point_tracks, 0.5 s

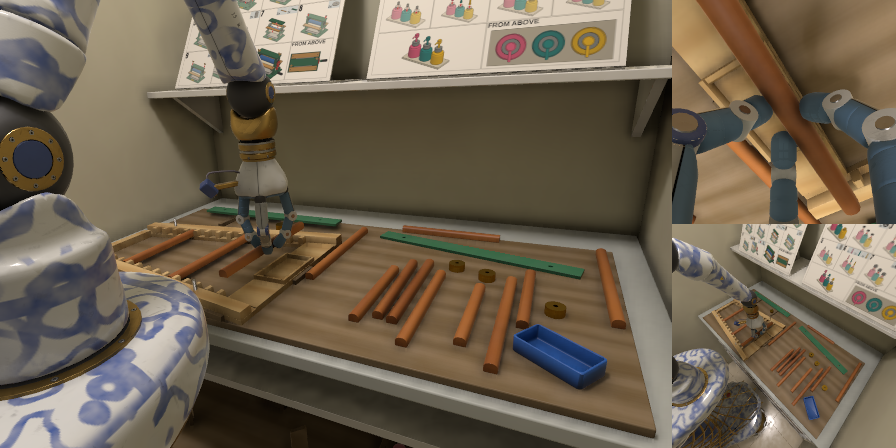R -119 33 765, 6 94 32, -6 -32 95, 20, tips 0 -17 147, 17 10 147, -15 8 146. Base. Camera 1147, -5 -94 -32
0: (259.5, 174.6, 0.726)
1: (266.4, 245.9, 0.746)
2: (268.3, 237.6, 0.784)
3: (0.000, -0.017, 0.147)
4: (0.017, 0.010, 0.147)
5: (-0.015, 0.008, 0.146)
base: (0.000, 0.000, 0.000)

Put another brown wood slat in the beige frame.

0: (215.5, 181.8, 0.787)
1: (223.4, 246.0, 0.814)
2: (225.7, 241.1, 0.838)
3: (0.000, -0.015, 0.145)
4: (0.013, 0.007, 0.145)
5: (-0.013, 0.009, 0.145)
